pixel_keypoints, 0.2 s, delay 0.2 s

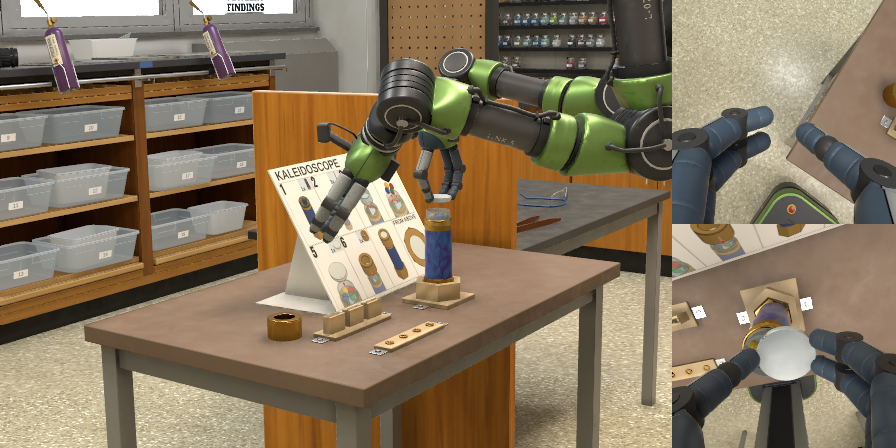R 197 -60 2056, 2 98 20, 70 -16 70, 38, tips 0 -27 145, 12 27 146, -12 28 146. L -14 2 1527, -52 82 24, 15 -19 97, 18, tips 0 18 146, 12 -17 146, -12 -17 147. Base. Camera 540, -2 -98 -19

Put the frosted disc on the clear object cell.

R598364490592460491605455487t500510497i500492498m500491498 L533396500t500500500i500500500m500500500 B500500500
